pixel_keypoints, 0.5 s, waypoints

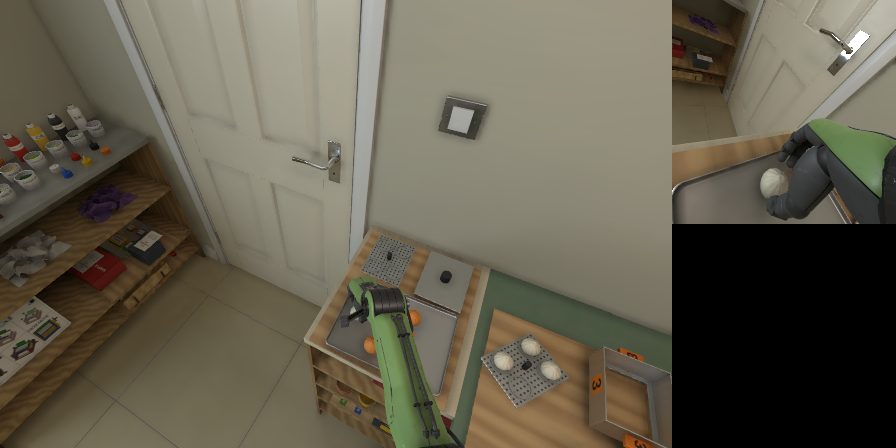R 58 218 847, 0 67 74, -22 -72 66, 46, tips 15 16 124, 24 77 125, 6 78 125, -10 41 66. Base. Camera 822, 0 -67 -74

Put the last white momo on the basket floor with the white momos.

R524592517524644519518614512t500502500i500498500m500498500r500500500 B500500500
